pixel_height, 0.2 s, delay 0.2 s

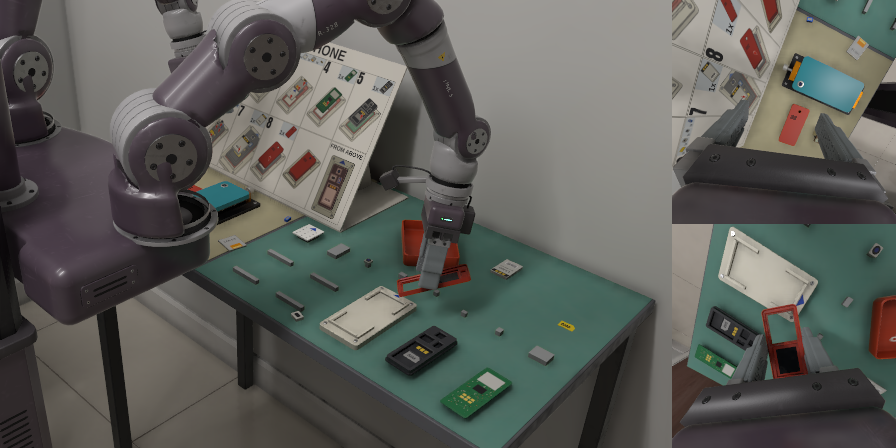R 170 639 995, -13 98 -13, 5 14 99, 49. L -221 557 1402, 25 96 -12, -49 2 -87, 94. Base. Camera 715, 2 49 87, 100 -4 0

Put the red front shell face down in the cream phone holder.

R387284064499434527497 L209114157500500500500
